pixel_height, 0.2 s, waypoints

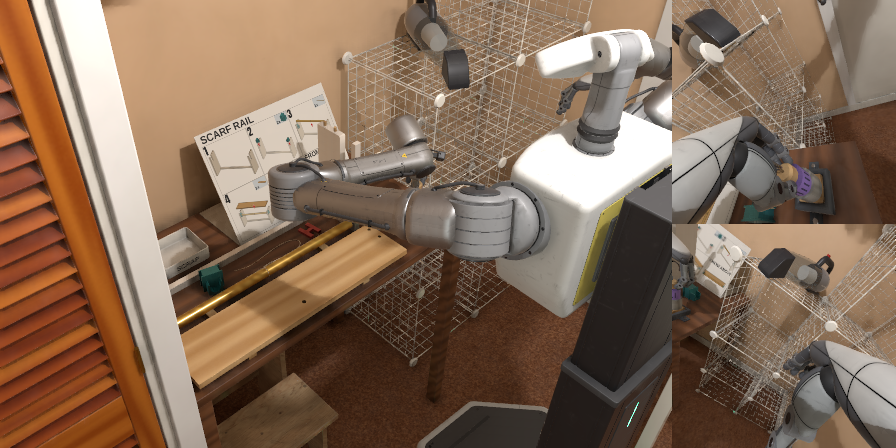R 635 867 1504, 0 100 0, -63 0 77, 104, tips 9 -10 133, 25 112 135, 7 113 135, -11 113 131. L 200 985 1376, 0 100 -1, -32 -1 -95, 20, tips 16 -33 134, 25 -68 135, 7 -69 135, -11 -64 131. Base. Camera 1107, -1 63 78, 100 1 0

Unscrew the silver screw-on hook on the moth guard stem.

R581117240500500500500 L417183121502445501485t500487497i499508498m500505498r500499500 B500500500
